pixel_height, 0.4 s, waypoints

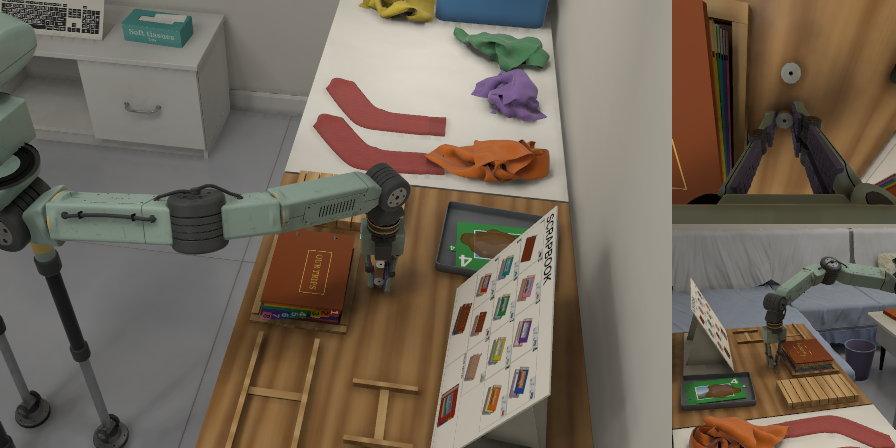R 104 1167 1107, 0 100 0, 100 0 0, 19. Base. Camera 1191, 1 68 74, 100 -1 0

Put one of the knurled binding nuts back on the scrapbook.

R368249093500451500491 B500500500
